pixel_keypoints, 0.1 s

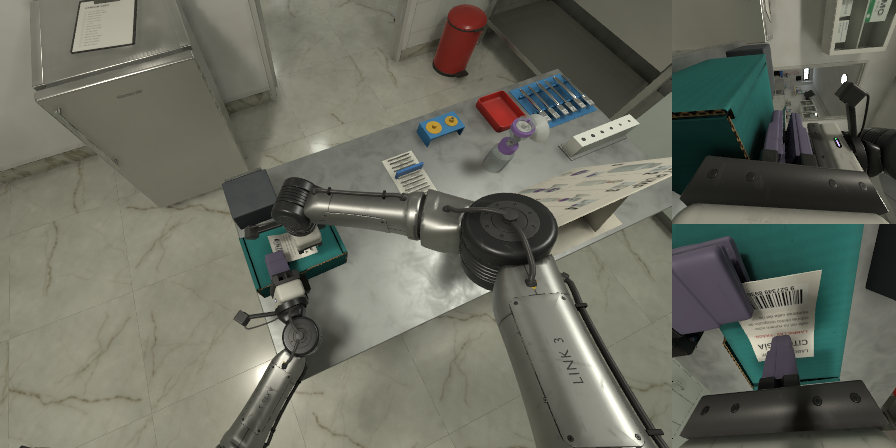R -71 35 696, -1 41 91, -40 -84 37, 0. L -134 78 666, -40 -84 37, 24 -48 -84, 8. Base. Head 13 66. Camera 747, 0 -40 -91

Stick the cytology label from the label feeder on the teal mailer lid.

R463491508471531505467516509 L457628499439547495438556504 B500500500 E500500
